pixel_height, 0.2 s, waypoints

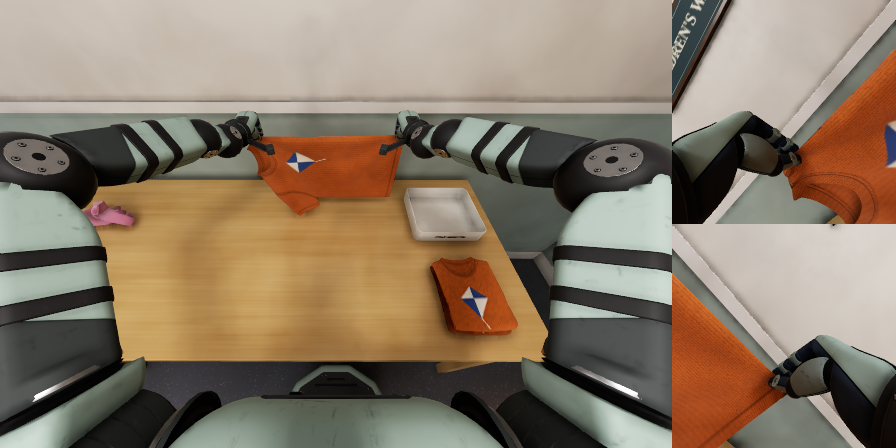R 184 366 624, -1 81 58, 0 -58 81, 0, tips 11 32 105, 14 44 105, 3 42 105, -10 38 102. L -230 366 621, -1 82 57, 0 57 -82, 0, tips 13 -29 105, 18 -41 105, 4 -42 106, -11 -39 103. Base. Head 0 52. Camera 734, 0 79 61, 100 0 0

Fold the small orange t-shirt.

R397142351500500500500t504523490i502486494m501494497r500500500 L258143351500500500500t503475489i498513494m499506497r500499500 B500500500
